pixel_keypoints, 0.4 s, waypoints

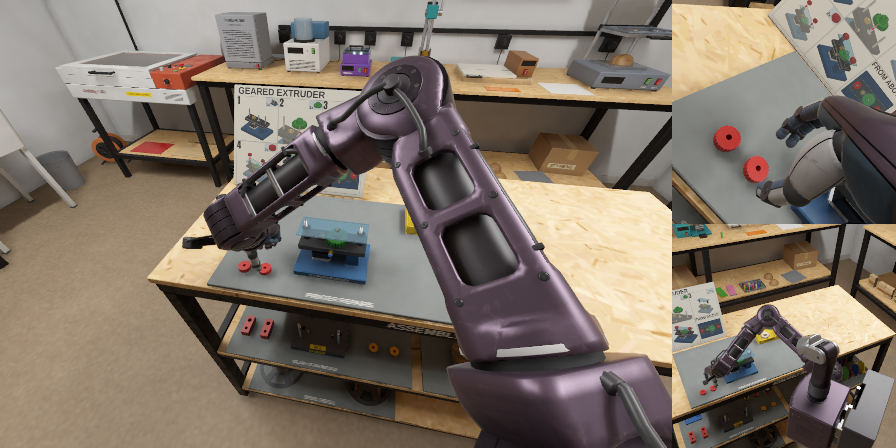R -158 66 565, 0 75 66, -2 -66 75, 46, tips 13 10 104, 20 69 105, 5 69 105, -8 34 55, -18 33 50. Base. Head -24 42. Camera 491, 0 -75 -67

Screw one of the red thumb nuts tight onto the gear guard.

R413485513423566517428534507t500506500i500497500m500497500r500500500l501500500 B500500500 E501500
